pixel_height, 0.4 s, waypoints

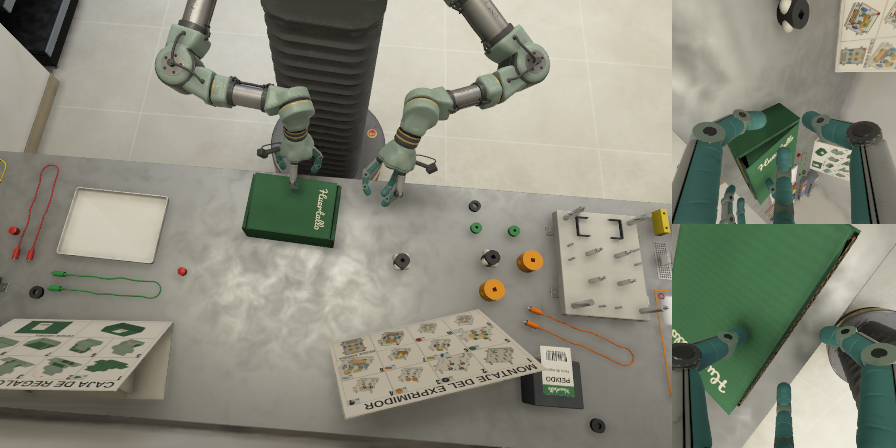R -84 1049 476, -3 96 -28, 11 28 95, 83, tips 0 -51 146, 43 24 147, -42 24 147. L 135 989 393, -33 74 -59, 40 -46 -80, 44, tips 0 30 147, 26 -15 147, -26 -15 146. Base. Camera 1149, 2 95 30, 100 -2 0

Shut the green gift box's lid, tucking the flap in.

R297172093508500499497t500505500i500500500m500500500 L379193160500500500501t500500500i500500500m500500500 B500500500
